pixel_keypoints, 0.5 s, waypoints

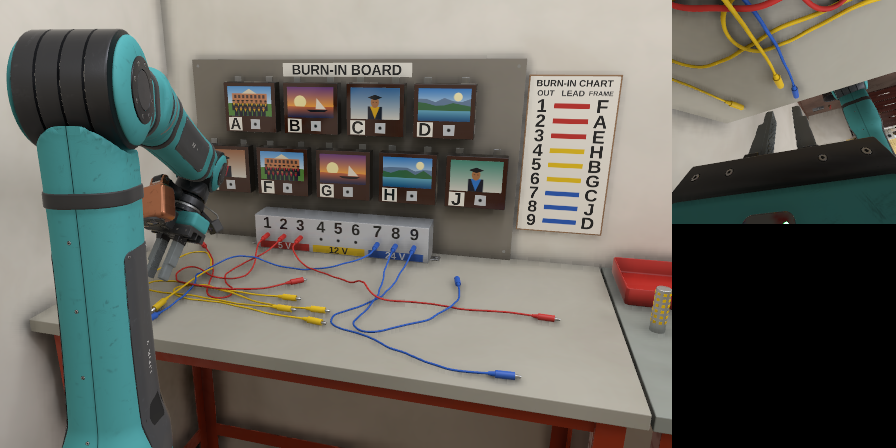R -332 90 1064, -29 90 -32, 88 13 -45, 24. Camera 1277, -1 -95 -30

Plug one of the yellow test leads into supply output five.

R344519516314603517331609518
